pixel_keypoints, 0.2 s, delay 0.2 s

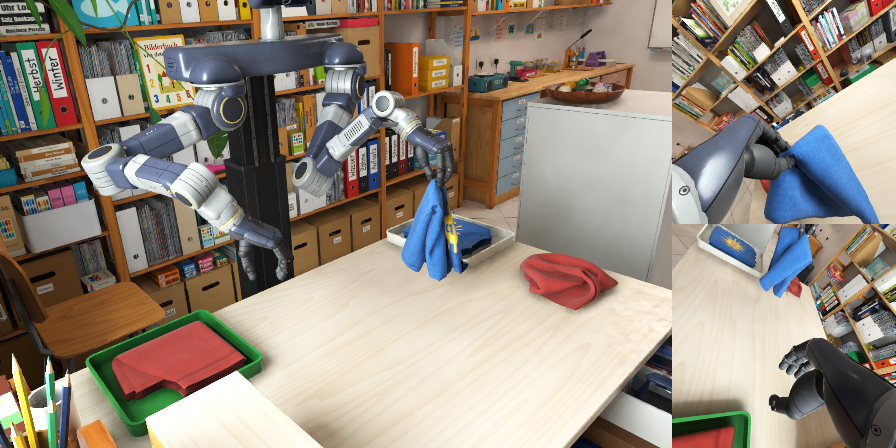R -146 100 1073, 5 92 38, 97 -13 20, 41, tips 15 19 125, 21 75 126, 4 74 125, -13 75 122, -28 77 109. L 250 -103 1260, 22 95 22, -71 0 71, 0, tips 16 -40 125, 21 -53 126, 2 -48 126, -12 -47 122, -28 -49 109. Base. Camera 717, -5 -92 -38

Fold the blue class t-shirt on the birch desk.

R424490500417573501443566499t500499499i500500500m500500500r500500500l500500500 L605361515613432510620432509t503465482i498520491m503511494l500499500 B500500500
